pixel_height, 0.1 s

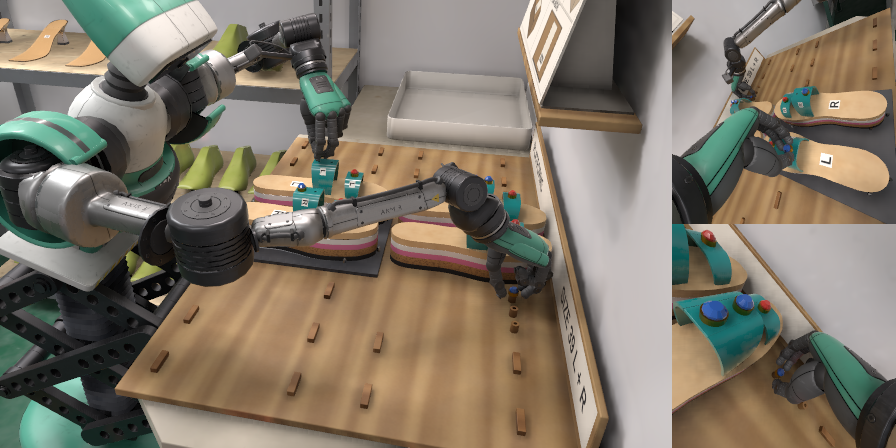R 277 544 724, 5 100 0, 99 -5 13, 21, tips 15 29 124, 23 65 125, 7 64 125, -10 40 66, -22 39 59. L -30 432 997, 0 100 0, -47 0 88, 8, tips 14 -35 124, 24 -59 125, 6 -57 125, -10 -43 56, -22 -42 51. Base. Camera 581, 0 51 86, 100 0 0

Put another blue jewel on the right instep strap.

R512287038500500500493t500504500i500496500m500496500r500500500l500500500 L318151145500500500492t500494498i500502499m501503499r500500500l501500500 B500500500
